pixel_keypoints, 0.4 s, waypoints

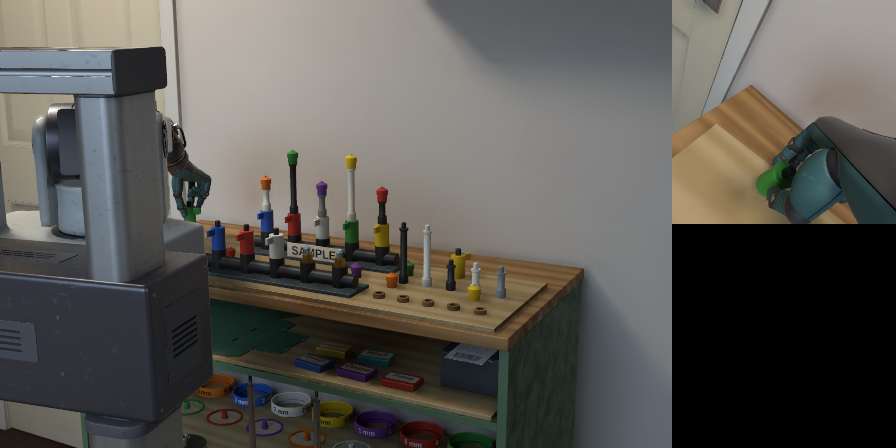R -359 -34 2185, 1 97 23, 50 -21 84, 22, tips 14 28 122, 24 64 123, 6 64 123, -8 28 65, -17 31 56. Base. Camera 1384, -1 -97 -23

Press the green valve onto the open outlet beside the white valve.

R380387441377465446388462437t504531487i497482495m500486494r500500499l500500500 B500500500
